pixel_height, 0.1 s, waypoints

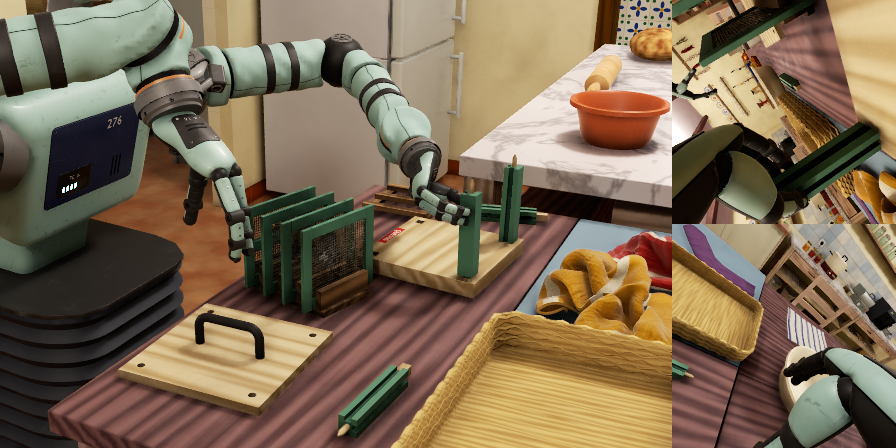R -116 320 787, -1 100 0, 61 0 -79, 81, tips 13 -10 103, 18 89 104, 3 90 105. L 184 443 1156, 78 30 -55, 57 2 82, 16, tips 13 -25 104, 19 -53 106, 3 -53 105. Base. Camera 564, 0 37 93, 100 0 0

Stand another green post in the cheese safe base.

R215230244500499500500 L466217113501500500485t504470486i498522491m501512495 B500500500
